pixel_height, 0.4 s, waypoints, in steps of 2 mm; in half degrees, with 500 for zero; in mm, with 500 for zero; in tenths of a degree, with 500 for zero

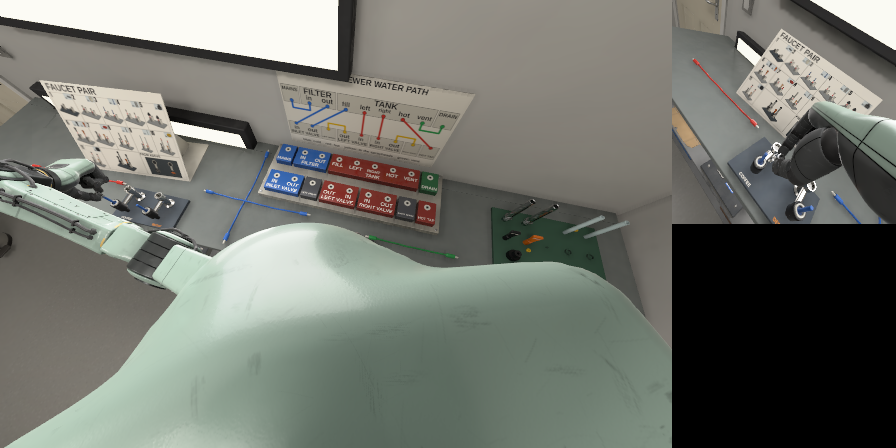R -720 577 359, -15 99 -1, -14 -1 99, 0, tips 20 44 149, 22 71 150, 8 54 76, -13 51 67. Base. Camera 1641, 0 91 41, 100 0 0

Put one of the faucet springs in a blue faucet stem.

R093191526500499501501t500506499i501493498m500500500r500499501 B500500500
